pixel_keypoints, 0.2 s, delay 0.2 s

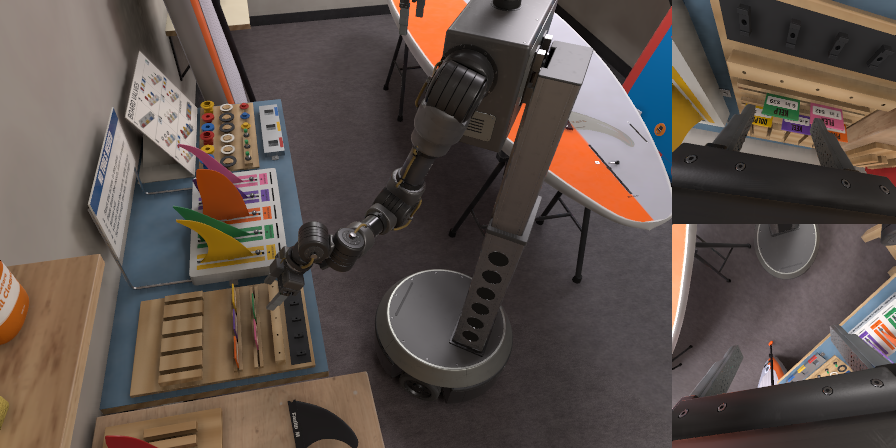R 207 -554 1336, 1 69 73, -46 65 -60, 110. L -165 174 1242, -55 64 54, 17 72 -68, 70. Base. Camera 1105, -1 -68 -73

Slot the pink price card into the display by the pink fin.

R580135499584183499566211499 L451600461428665462425619464 B500500500
